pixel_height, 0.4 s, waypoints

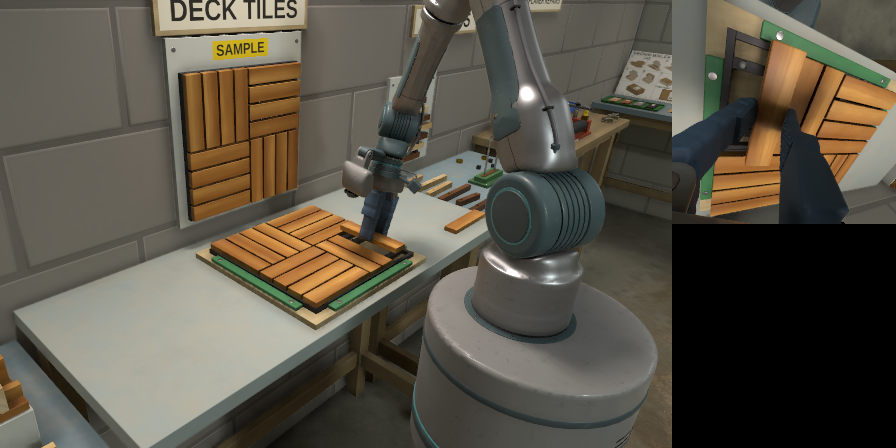R 98 516 1038, -20 95 -23, -63 -31 -71, 34. Base. Camera 582, 2 43 90, 100 -5 0

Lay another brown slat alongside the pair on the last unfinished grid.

R366238051499500501494 B500500500
